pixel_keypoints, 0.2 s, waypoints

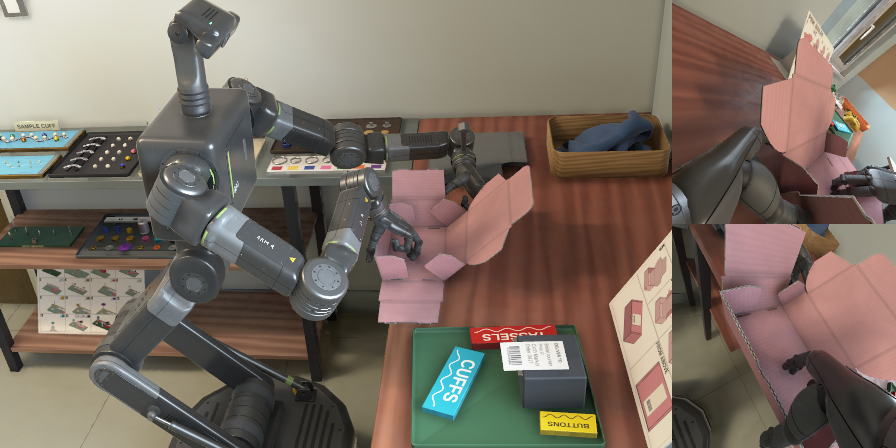R 127 75 1868, -10 89 45, 94 -6 32, 91, tips 15 -4 124, 24 101 125, 6 102 125, -10 40 66, -21 39 59. L 301 -41 1974, -58 69 -43, -81 -44 39, 96, tips 17 7 123, 24 -106 124, 6 -106 125, -10 -40 66, -21 -39 60. Base. Camera 1083, -10 -85 -52

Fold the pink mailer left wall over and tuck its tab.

R560488503532559498570554502t500501500i500501499m500498503r500500500l500500500 L633423501590454497630486501t502501500i500500500m500500500r500500500l500500500 B500500500
